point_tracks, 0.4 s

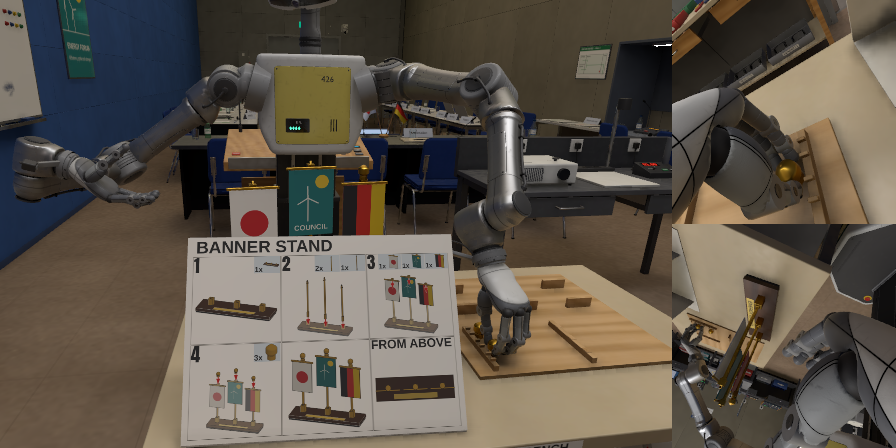R -443 -111 1027, 95 -28 -17, 33 84 44, 104, tips 9 -10 133, 25 112 135, 7 113 135, -11 113 131. L 300 226 872, -2 95 31, -36 -29 89, 17, tips 16 -32 134, 26 -65 136, 7 -66 135, -11 -60 131. Base. Camera 509, 2 -95 -31
0: (89.7, 188.9, 1.048)
1: (121.0, 148.0, 1.000)
2: (149.7, 197.3, 1.054)
3: (0.009, -0.010, 0.133)
4: (0.025, 0.112, 0.135)
5: (0.007, 0.113, 0.135)
6: (-0.011, 0.113, 0.131)
10: (502.4, 285.0, 0.835)
11: (487.6, 337.9, 0.888)
12: (500.8, 348.2, 0.855)
13: (0.016, -0.032, 0.134)
14: (0.026, -0.065, 0.136)
15: (0.007, -0.066, 0.135)
16: (-0.011, -0.060, 0.131)
base: (0.000, 0.000, 0.000)

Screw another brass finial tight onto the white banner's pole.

0: (89.7, 188.9, 1.048)
1: (121.0, 148.0, 1.000)
2: (149.6, 197.3, 1.054)
10: (503.4, 274.5, 0.829)
11: (491.1, 330.3, 0.875)
12: (499.1, 336.4, 0.855)
13: (0.017, -0.045, 0.131)
14: (0.023, -0.055, 0.132)
15: (0.007, -0.061, 0.133)
